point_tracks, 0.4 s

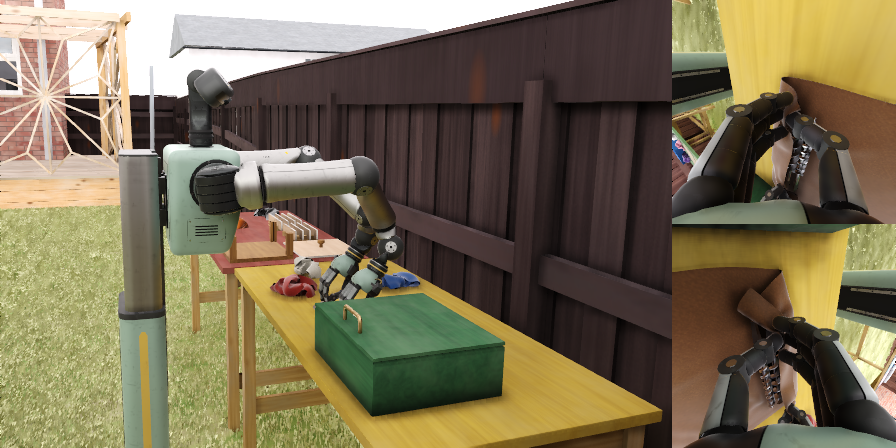R 32 263 1825, -55 84 -2, -78 -52 -35, 0, tips 0 -10 145, 23 -3 145, 0 7 149, -23 -2 144. L -30 232 1999, -56 83 -3, 77 53 36, 0, tips 0 10 145, 23 1 145, 0 -7 149, -23 0 145. Base. Camera 634, 1 -98 -18
0: (368.5, 279.1, 1.828)
1: (348.6, 315.4, 1.829)
2: (343.3, 312.2, 1.822)
3: (0.000, -0.010, 0.145)
4: (0.023, -0.003, 0.145)
5: (0.000, 0.007, 0.149)
6: (-0.023, -0.002, 0.144)
10: (346.5, 264.5, 2.003)
11: (327.9, 297.5, 2.003)
12: (323.1, 294.4, 1.996)
13: (0.000, 0.010, 0.145)
14: (0.023, 0.001, 0.145)
15: (0.000, -0.007, 0.149)
16: (-0.023, 0.000, 0.145)
base: (0.000, 0.000, 0.000)

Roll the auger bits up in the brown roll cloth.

0: (369.6, 279.4, 1.829)
1: (349.5, 315.6, 1.830)
2: (344.2, 312.4, 1.823)
3: (0.000, -0.003, 0.141)
5: (0.000, -0.005, 0.144)
10: (347.4, 264.6, 2.003)
11: (328.7, 297.5, 2.003)
12: (323.8, 294.4, 1.996)
13: (0.000, 0.001, 0.141)
15: (0.000, 0.002, 0.145)
16: (-0.023, 0.001, 0.145)
